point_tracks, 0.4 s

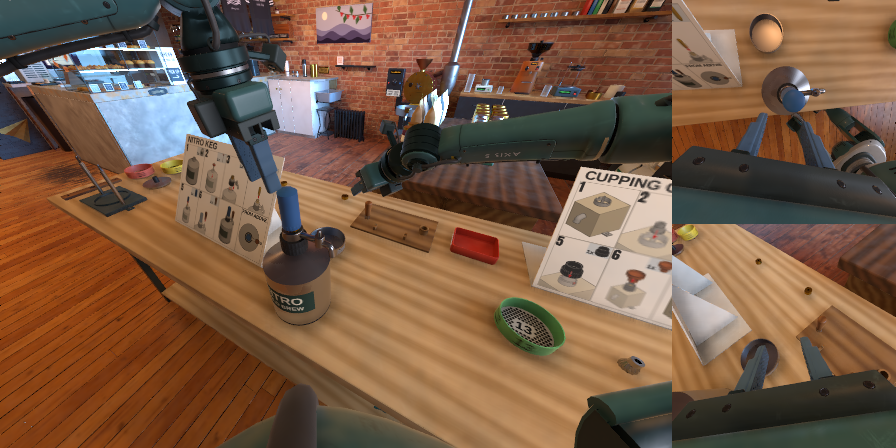R 72 -91 565, -33 16 93, 87 -32 37, 46. L -110 -69 334, 13 74 66, 68 42 -60, 46. Base. Head -8 37. Camera 472, 0 -80 -60
0: (390.5, 168.1, 0.453)
1: (352.7, 190.2, 0.552)
2: (374.2, 183.3, 0.577)
10: (224.6, 84.0, 0.254)
11: (272.9, 183.4, 0.314)
12: (251.1, 170.2, 0.354)
base: (0.000, 0.000, 0.000)
head: (-0.138, 0.649)

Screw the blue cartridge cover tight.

0: (389.8, 184.8, 0.552)
1: (359.4, 195.8, 0.658)
2: (378.9, 191.3, 0.677)
10: (267.1, 89.1, 0.276)
11: (298.1, 183.7, 0.334)
12: (266.8, 173.6, 0.363)
